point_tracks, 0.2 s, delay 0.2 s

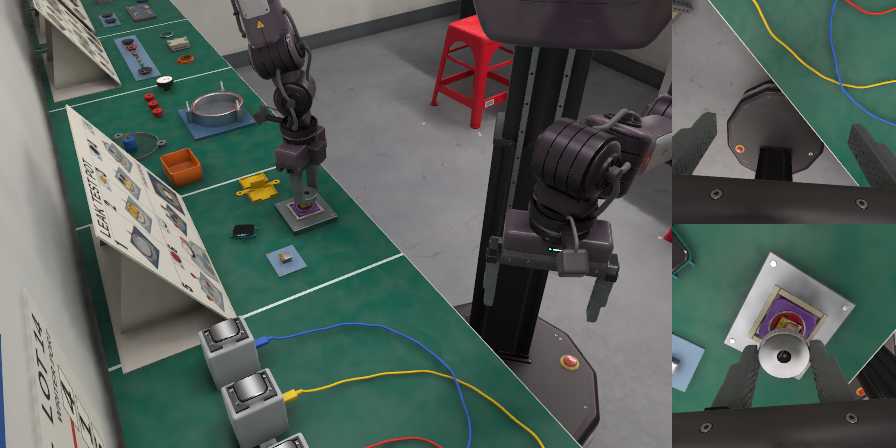R -59 -66 1121, 6 78 63, 47 -58 67, 41. L 251 96 702, 6 78 63, -96 -13 25, 110. Base. Camera 1517, -5 -78 -63
0: (299.1, 136.4, 1.046)
1: (297.1, 198.2, 1.101)
2: (312.7, 181.4, 1.142)
10: (557.6, 225.3, 0.626)
11: (485.1, 292.1, 0.718)
12: (595.9, 309.6, 0.685)
base: (0.000, 0.000, 0.000)

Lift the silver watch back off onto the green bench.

0: (322.2, 152.3, 0.999)
1: (313.5, 210.2, 1.068)
2: (339.0, 202.7, 1.082)
10: (557.8, 225.6, 0.626)
11: (485.3, 292.3, 0.718)
12: (596.1, 309.8, 0.685)
